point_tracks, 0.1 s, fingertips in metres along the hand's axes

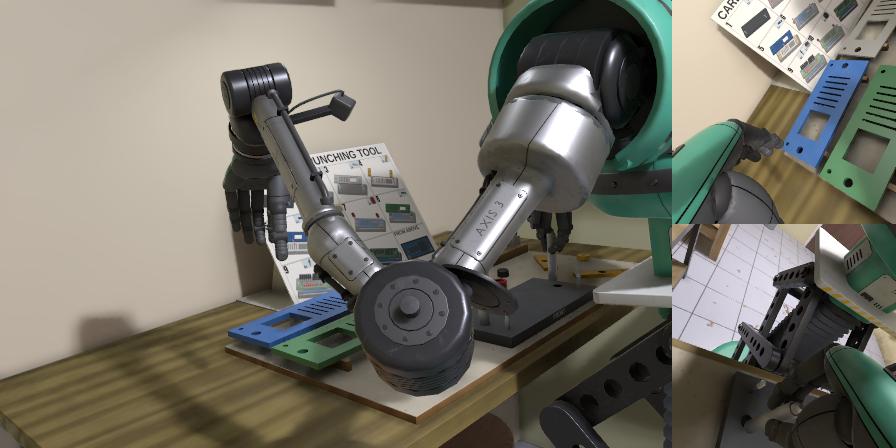R 378 36 1120, 10 98 16, 45 10 -89, 6, tips 16 35 125, 23 56 125, 7 57 126, -10 43 56, -22 42 51. L -81 25 842, 9 98 18, 24 15 -96, 96, tips 15 12 123, 21 -106 124, 4 -106 125, -13 -107 122, -28 -104 102. Base. Camera 1178, -9 -98 -18
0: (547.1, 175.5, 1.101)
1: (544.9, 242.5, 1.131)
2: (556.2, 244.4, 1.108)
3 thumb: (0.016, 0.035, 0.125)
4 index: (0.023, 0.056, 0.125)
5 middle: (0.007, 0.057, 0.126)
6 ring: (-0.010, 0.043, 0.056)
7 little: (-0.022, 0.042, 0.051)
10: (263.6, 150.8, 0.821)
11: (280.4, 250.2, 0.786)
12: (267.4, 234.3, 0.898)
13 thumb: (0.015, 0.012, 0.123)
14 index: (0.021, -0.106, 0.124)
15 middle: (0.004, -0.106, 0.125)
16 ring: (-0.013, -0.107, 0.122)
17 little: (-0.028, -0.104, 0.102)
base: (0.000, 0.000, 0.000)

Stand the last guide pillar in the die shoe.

0: (552.4, 176.1, 1.097)
1: (551.3, 243.6, 1.125)
2: (560.3, 245.0, 1.107)
3 thumb: (0.016, 0.052, 0.119)
4 index: (0.022, 0.048, 0.123)
5 middle: (0.006, 0.048, 0.122)
6 ring: (-0.011, 0.043, 0.056)
7 little: (-0.021, 0.041, 0.051)
10: (263.6, 150.8, 0.821)
11: (280.3, 250.3, 0.787)
12: (267.4, 234.3, 0.898)
